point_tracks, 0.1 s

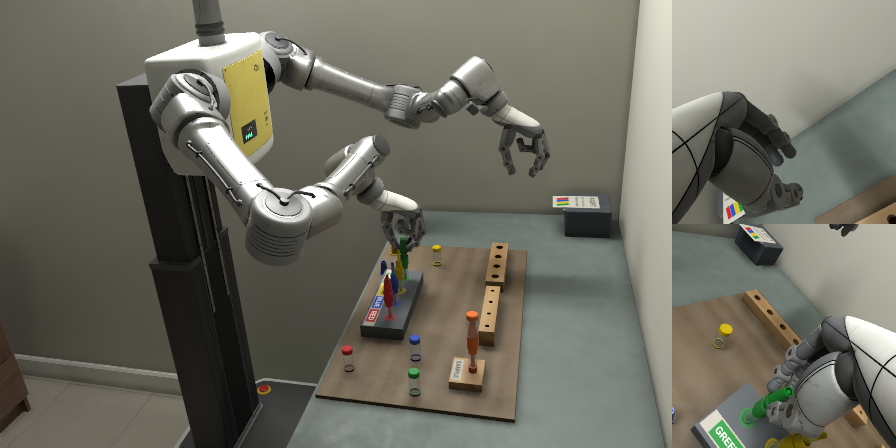R 154 45 1454, 12 90 42, 99 -14 0, 9, tips 16 33 134, 26 57 135, 7 60 135, -11 46 61. L 420 -124 1448, 10 90 42, -95 -3 30, 28, tips 15 -29 134, 26 -72 136, 7 -73 135, -11 -44 71. Camera 793, -10 -90 -42
0: (398.7, 194.0, 1.404)
1: (396.7, 243.7, 1.454)
2: (409.4, 241.9, 1.454)
3: (0.016, 0.033, 0.134)
4: (0.026, 0.057, 0.135)
5: (0.007, 0.060, 0.135)
6: (-0.011, 0.046, 0.061)
10: (522.7, 116.1, 1.398)
11: (510.4, 167.8, 1.455)
12: (532.4, 168.0, 1.441)
13: (0.015, -0.029, 0.134)
14: (0.026, -0.072, 0.136)
15: (0.007, -0.073, 0.135)
16: (-0.011, -0.044, 0.071)

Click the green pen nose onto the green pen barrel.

0: (398.9, 196.3, 1.406)
1: (398.9, 245.5, 1.456)
2: (407.6, 244.3, 1.456)
3: (0.018, 0.047, 0.131)
4: (0.024, 0.050, 0.133)
5: (0.006, 0.055, 0.133)
10: (522.7, 116.1, 1.398)
11: (510.4, 167.8, 1.455)
12: (532.5, 168.0, 1.441)
13: (0.015, -0.028, 0.134)
15: (0.007, -0.072, 0.135)
